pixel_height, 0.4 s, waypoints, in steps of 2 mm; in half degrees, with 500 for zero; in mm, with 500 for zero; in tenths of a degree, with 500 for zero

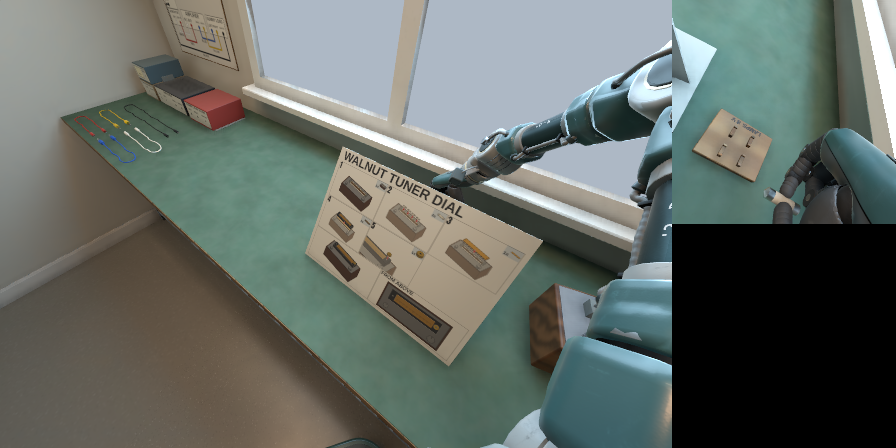R 285 501 519, 9 98 -15, -51 18 84, 0, tips 17 35 106, 19 54 108, 7 45 62, -10 42 57, -22 41 51. Base. Camera 1390, 0 73 68, 100 0 0

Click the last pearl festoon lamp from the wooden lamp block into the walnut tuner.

R486211469505524502500t500505497i501494497m500500500r500501499l501499500 B500500500
